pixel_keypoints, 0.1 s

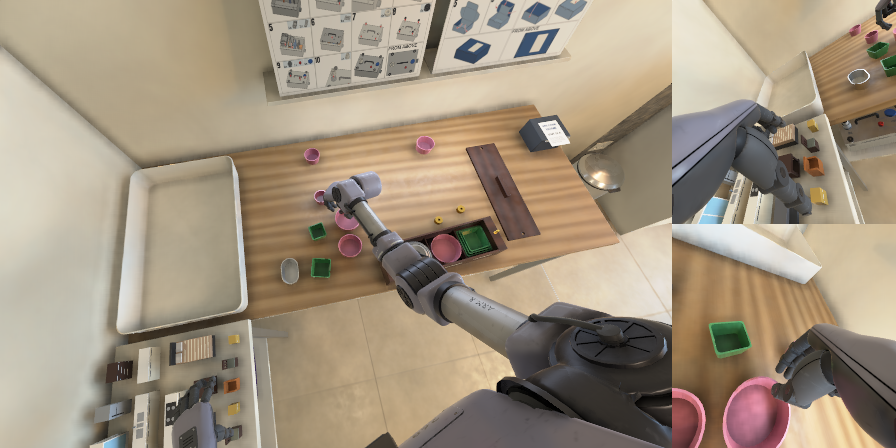R 4 -51 965, 10 44 89, -85 -42 30, 14, tips 15 32 125, 22 61 125, 5 61 125, -11 41 66, -27 37 59. L -265 412 620, -7 28 96, 51 83 -21, 96, tips 15 12 123, 26 -105 124, 5 -106 125, -16 -106 122, -40 -102 103. Base. Head -31 68. Camera 1731, 0 -38 -92

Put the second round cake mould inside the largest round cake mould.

R496452519505483515495475519t500500500i500501501m500500500r500500500l500501500 L360806500 E501500
